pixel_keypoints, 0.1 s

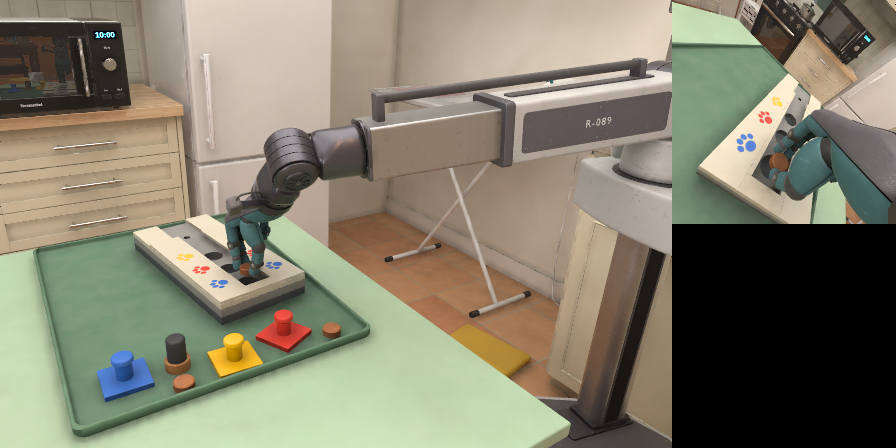R -148 67 880, -2 92 38, -65 -30 70, 20, tips 14 28 122, 24 62 123, 6 64 123, -8 28 65, -17 31 57. Camera 470, 2 -92 -38

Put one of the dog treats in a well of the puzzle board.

R408469505415573511407565499t502513496i499495499m501495498r500500499l501499501
